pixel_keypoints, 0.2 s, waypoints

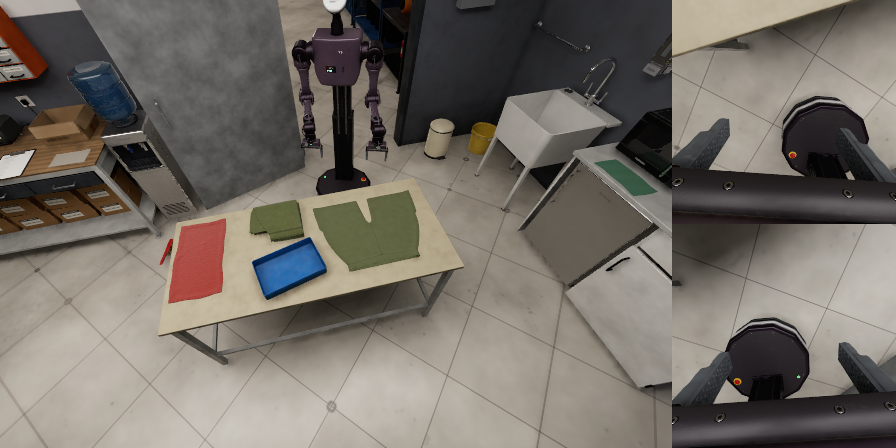R -156 -467 1899, 4 61 79, -99 -8 12, 110. L 264 -432 1842, 4 61 79, -99 -8 12, 110. Base. Camera 1329, -4 -61 -79

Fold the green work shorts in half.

R474374500486397500467395500 L540378500 B526471563
